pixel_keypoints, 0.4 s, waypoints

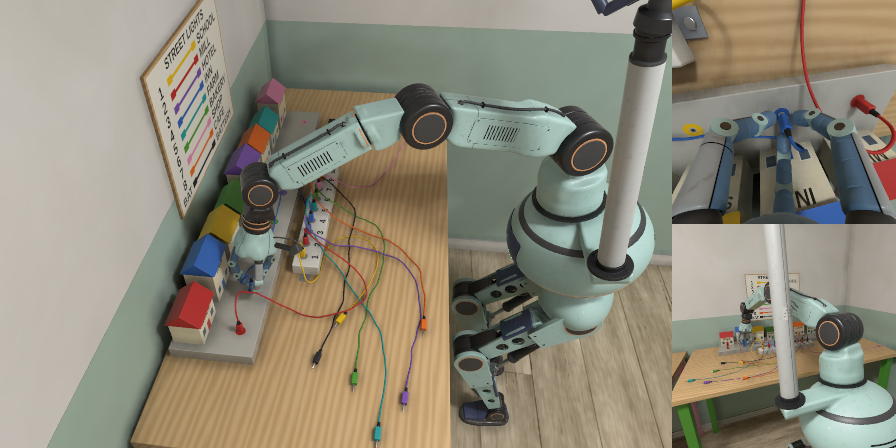R -186 128 1274, -13 81 57, -67 35 -66, 22, tips 0 -19 146, 17 9 147, -17 10 147. Base. Camera 1790, -2 -72 -69

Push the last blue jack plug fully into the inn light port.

R417510491420571488410579494t500506500i493497500m507496500 B500500500
